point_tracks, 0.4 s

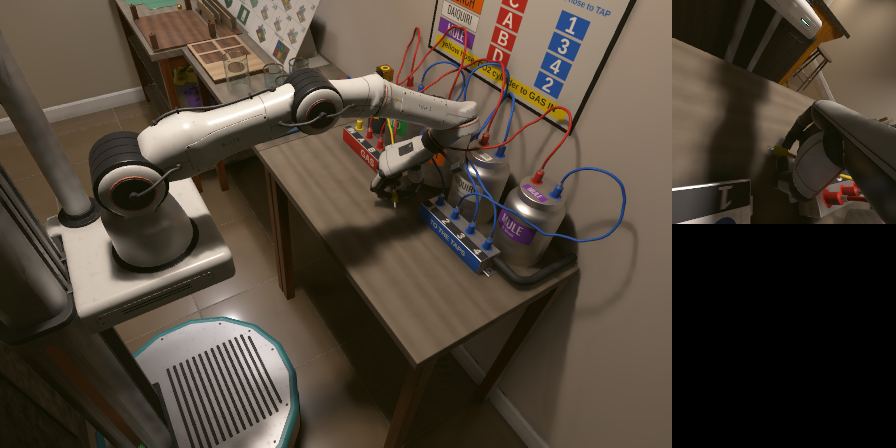R 163 -75 1243, -1 64 77, -100 -1 -1, 3, tips 24 49 154, 26 82 156, 9 63 90, -14 59 81, -31 59 73. Base. Camera 866, 2 -69 -72
0: (397.9, 165.6, 1.150)
1: (396.5, 196.8, 1.243)
2: (388.6, 196.7, 1.243)
3: (0.024, 0.049, 0.154)
4: (0.026, 0.082, 0.156)
5: (0.009, 0.063, 0.090)
6: (-0.014, 0.059, 0.081)
7: (-0.031, 0.059, 0.073)
base: (0.000, 0.000, 0.000)

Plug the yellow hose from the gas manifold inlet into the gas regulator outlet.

0: (398.7, 160.6, 1.138)
1: (396.8, 192.5, 1.231)
2: (389.6, 192.4, 1.231)
3: (0.025, 0.058, 0.150)
4: (0.027, 0.074, 0.152)
5: (0.009, 0.064, 0.089)
6: (-0.015, 0.061, 0.080)
7: (-0.030, 0.059, 0.073)
